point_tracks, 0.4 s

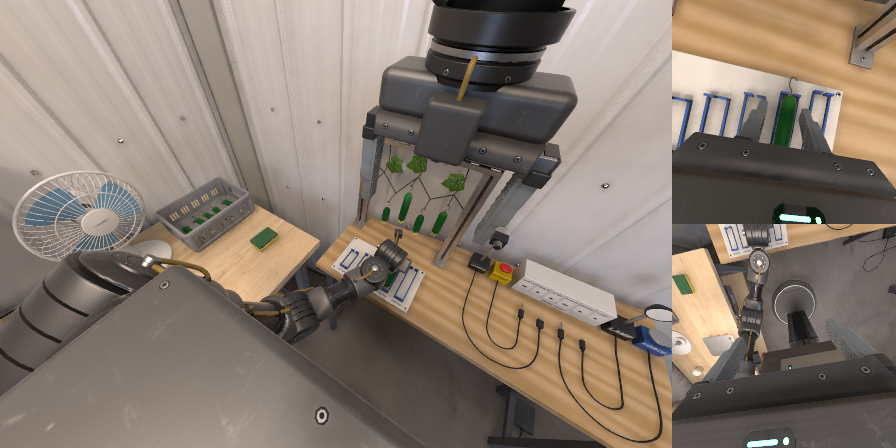R 90 -18 235, 0 67 74, 85 39 -35, 110. L 218 144 834, 29 26 92, 83 42 -38, 45. Base. Camera 783, 0 -68 -74
0: (473.1, 71.1, 0.146)
1: (365.2, 185.2, 0.258)
2: (488.7, 230.2, 0.212)
10: (391.6, 258.0, 0.724)
11: (401.7, 266.0, 0.822)
12: (385.6, 257.6, 0.846)
base: (0.000, 0.000, 0.000)

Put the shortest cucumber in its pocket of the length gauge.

0: (473.4, 71.2, 0.147)
1: (365.8, 184.9, 0.259)
2: (488.9, 229.6, 0.213)
10: (378.4, 254.0, 0.719)
11: (394.9, 252.8, 0.815)
12: (378.9, 244.7, 0.839)
